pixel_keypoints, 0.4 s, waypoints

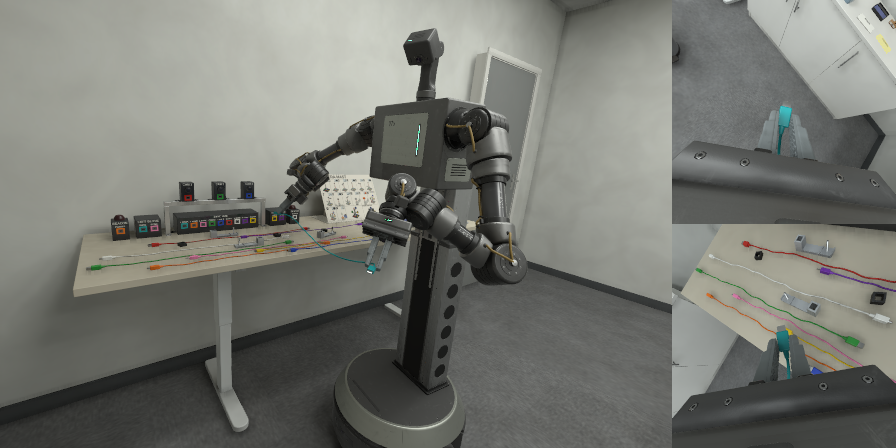R -221 -54 1260, -70 69 18, 20 -5 98, 16. L 88 92 739, -37 84 -39, -92 -30 24, 16. Base. Camera 429, 6 -97 -23

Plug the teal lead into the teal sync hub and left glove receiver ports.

R464446499442478506444478493 L552493499532556497540560502 B586501511
